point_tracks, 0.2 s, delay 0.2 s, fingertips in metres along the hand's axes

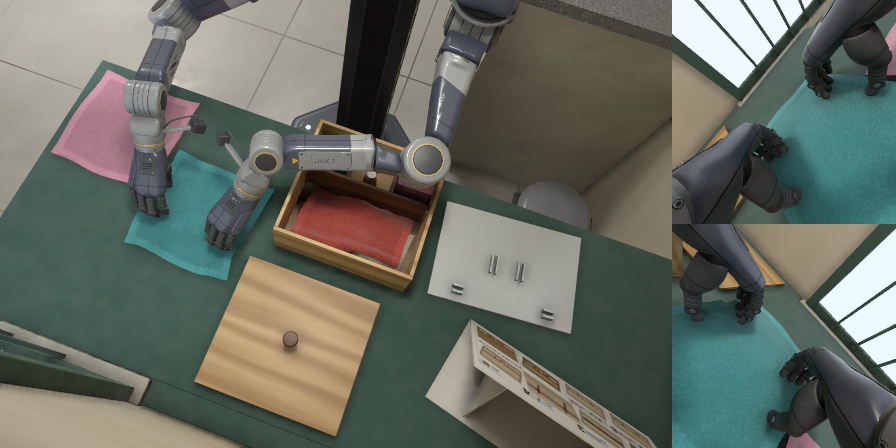R -378 -61 1186, -7 38 92, -7 92 -38, 51, tips 14 14 124, 21 80 126, 4 80 125, -13 81 122, -28 83 109. L -235 4 1173, -7 37 93, 69 -65 31, 52, tips 15 -13 124, 21 -80 126, 4 -80 125, -13 -81 122, -27 -83 109. Base. Camera 1130, 7 -36 -93
0: (151.8, 170.5, 1.075)
1: (168.2, 181.4, 1.200)
2: (162.0, 210.2, 1.173)
3 thumb: (0.014, 0.014, 0.124)
4 index: (0.021, 0.080, 0.126)
5 middle: (0.004, 0.080, 0.125)
6 ring: (-0.013, 0.081, 0.122)
7 little: (-0.028, 0.083, 0.109)
10: (221.2, 202.9, 1.062)
11: (240.3, 214.2, 1.185)
12: (215.8, 235.5, 1.162)
13 thumb: (0.015, -0.013, 0.124)
14 index: (0.021, -0.080, 0.126)
15 middle: (0.004, -0.080, 0.125)
16 ring: (-0.013, -0.081, 0.122)
17 little: (-0.027, -0.083, 0.109)
base: (0.000, 0.000, 0.000)

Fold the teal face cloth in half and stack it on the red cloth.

0: (152.0, 171.1, 1.077)
1: (168.3, 181.9, 1.201)
2: (162.1, 210.8, 1.174)
3 thumb: (0.015, 0.014, 0.124)
10: (221.4, 204.5, 1.069)
11: (240.4, 215.7, 1.191)
12: (216.0, 236.9, 1.169)
13 thumb: (0.015, -0.014, 0.124)
